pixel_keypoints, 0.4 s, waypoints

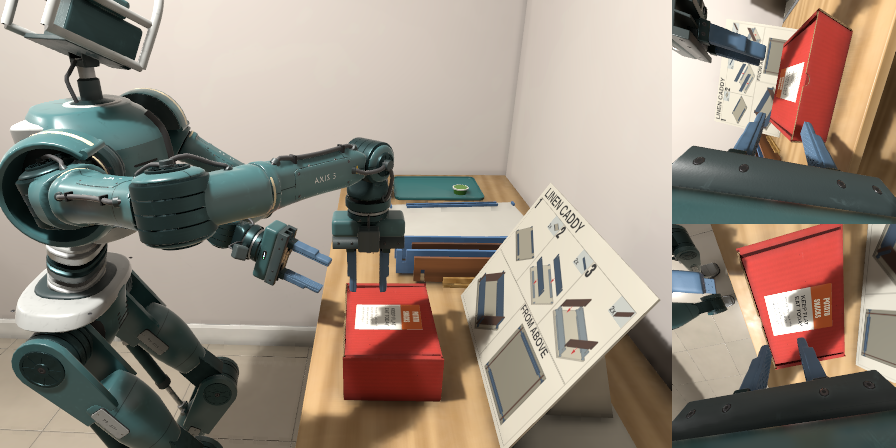R 53 97 827, 2 92 39, 100 -1 -5, 37. L -30 93 939, 90 40 -18, -30 86 42, 50. Base. Camera 587, -2 -92 -40

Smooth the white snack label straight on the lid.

R532476467507580470556580468 L427533500 B500500500
